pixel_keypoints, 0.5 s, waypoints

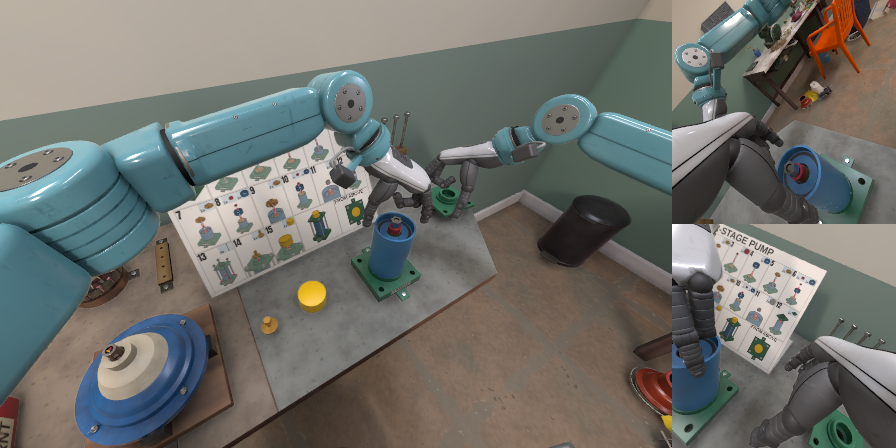R 209 -53 528, -28 80 53, -59 -58 56, 60, tips 16 -4 125, 15 98 126, 6 44 74. L 107 -9 449, 0 70 72, -100 6 -6, 61, tips 15 5 124, 15 -98 125, 6 -43 74. Base. Camera 482, 0 -70 -72

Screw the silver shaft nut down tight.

R631377499616478496583445503t500500500i500500500m500499500 L559401493527492495569489494t500499500i500500500m500500500 B500500500
